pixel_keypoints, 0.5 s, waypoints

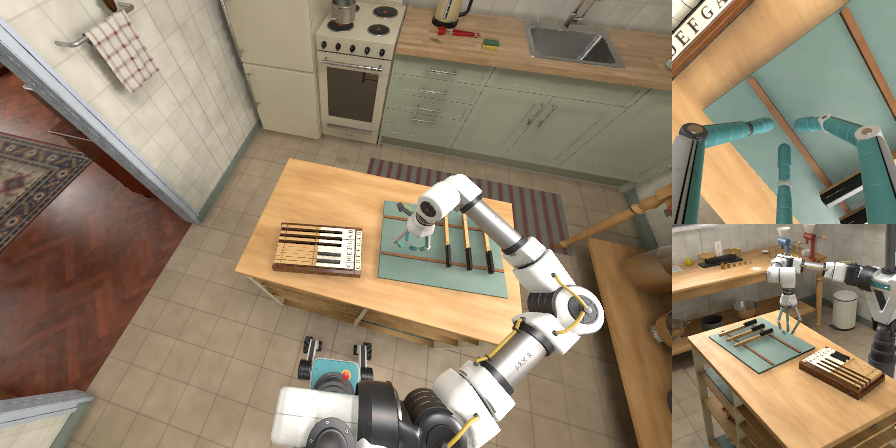R 259 73 868, 0 45 89, 96 -24 12, 27, tips 0 -20 199, 17 10 199, -17 10 199. Base. Camera 908, 0 -47 -88

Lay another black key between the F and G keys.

R633505521612526521622529511t500501500i500500500m500500500
